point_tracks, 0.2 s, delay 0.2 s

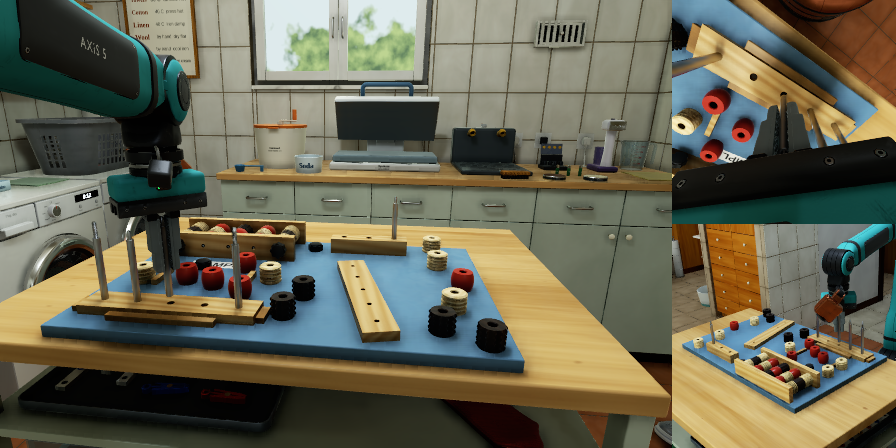R -233 51 582, 0 96 26, -78 16 -60, 9. Camera 1180, 0 -96 -26
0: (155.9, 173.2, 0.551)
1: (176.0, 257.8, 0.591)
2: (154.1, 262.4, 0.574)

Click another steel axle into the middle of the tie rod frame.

0: (157.0, 178.7, 0.554)
1: (173.7, 263.2, 0.592)
2: (158.6, 266.5, 0.579)
